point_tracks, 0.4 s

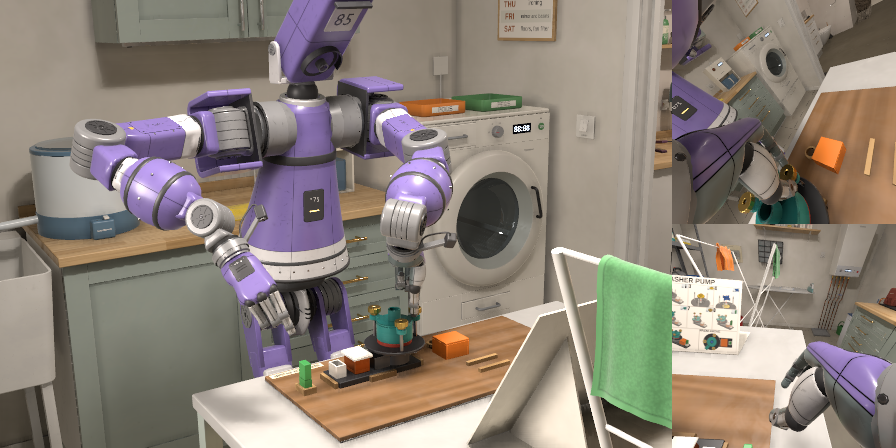R -83 168 1406, 48 81 33, 26 22 -94, 20, tips 15 23 125, 15 71 126, 7 43 74, -10 41 65. L 150 157 1595, 3 97 24, -11 25 -96, 11, tips 15 -28 124, 16 -64 125, 6 -45 63, -10 -44 55. Base. Camera 665, -3 -97 -24
0: (248.9, 265.7, 1.367)
1: (283.3, 318.6, 1.424)
2: (288.0, 326.5, 1.387)
3: (0.015, 0.023, 0.125)
4: (0.015, 0.071, 0.126)
5: (0.007, 0.043, 0.074)
6: (-0.010, 0.041, 0.065)
10: (413.1, 244.5, 1.565)
11: (413.2, 307.7, 1.580)
12: (413.5, 302.3, 1.609)
13: (0.015, -0.028, 0.124)
14: (0.016, -0.064, 0.125)
15: (0.006, -0.045, 0.063)
16: (-0.010, -0.044, 0.055)
base: (0.000, 0.000, 0.000)

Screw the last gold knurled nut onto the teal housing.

0: (249.1, 265.8, 1.367)
1: (283.4, 318.6, 1.424)
2: (288.1, 326.5, 1.387)
4: (0.015, 0.070, 0.126)
5: (0.007, 0.043, 0.073)
10: (413.7, 244.3, 1.565)
11: (413.8, 307.7, 1.579)
12: (414.3, 302.0, 1.609)
13: (0.015, -0.027, 0.124)
14: (0.016, -0.065, 0.126)
